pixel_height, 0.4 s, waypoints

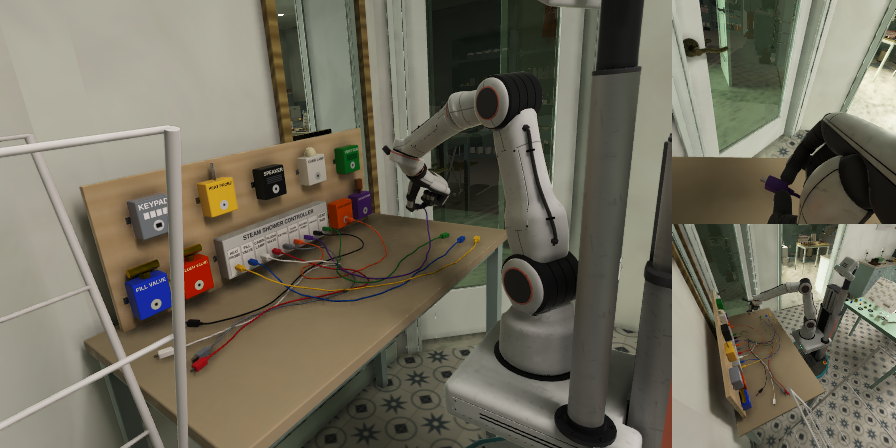R 247 411 1391, -18 91 37, 89 -1 45, 2, tips 24 50 154, 26 82 156, 9 64 89, -15 61 79, -31 60 72. Base. Camera 485, -3 30 95, 99 10 0

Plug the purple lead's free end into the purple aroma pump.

R400210066501467501498t502511495i502489494m500500500r500500499l501499500 B500500500
